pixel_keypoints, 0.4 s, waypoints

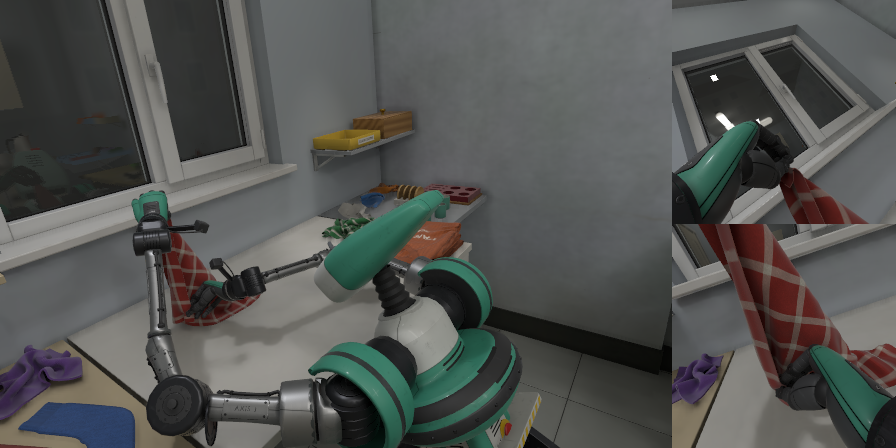R -401 238 1124, -71 70 -4, -41 -36 84, 0, tips 13 43 124, 21 50 126, 5 51 125, -13 47 122, -28 49 110. L -443 -29 1051, -27 19 95, 24 96 -12, 0, tips 14 -50 120, 22 -53 125, 4 -53 124, -13 -50 122, -28 -52 109. Base. Camera 1442, -9 -93 -35

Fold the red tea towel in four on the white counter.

R386581501355630501355624501t505531484i498483492m500491495r500501500l500500500 L321464499t504483491i499513494m500505498r500499500l500500500 B500500500
